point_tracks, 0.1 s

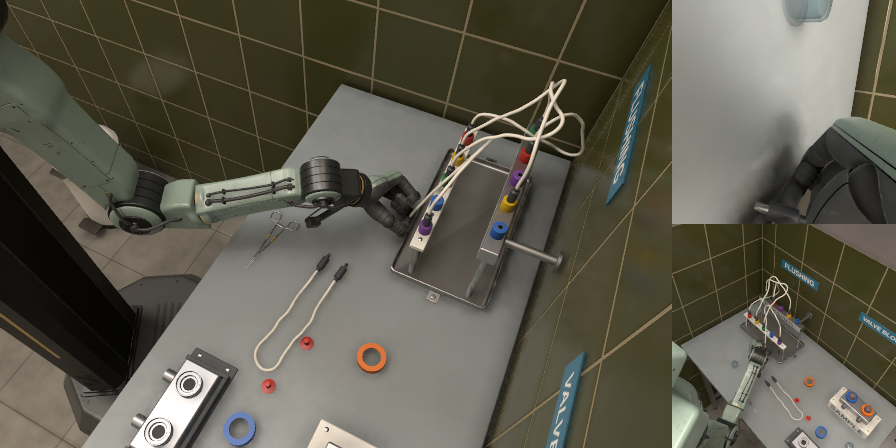R 157 1 1062, 71 63 30, 26 -64 73, 0, tips 22 41 128, 25 67 130, 8 52 80, -13 49 72. Base. Camera 1770, 0 -55 -83
0: (370.6, 185.7, 1.026)
1: (409.7, 226.4, 1.055)
2: (411.2, 220.3, 1.069)
3: (0.022, 0.041, 0.128)
4: (0.025, 0.067, 0.130)
5: (0.008, 0.052, 0.080)
6: (-0.013, 0.049, 0.072)
base: (0.000, 0.000, 0.000)

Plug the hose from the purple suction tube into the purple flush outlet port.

0: (370.1, 182.0, 1.018)
1: (409.6, 223.1, 1.047)
2: (411.0, 217.0, 1.062)
3: (0.027, 0.069, 0.111)
4: (0.031, 0.041, 0.110)
5: (0.008, 0.052, 0.077)
6: (-0.013, 0.050, 0.069)
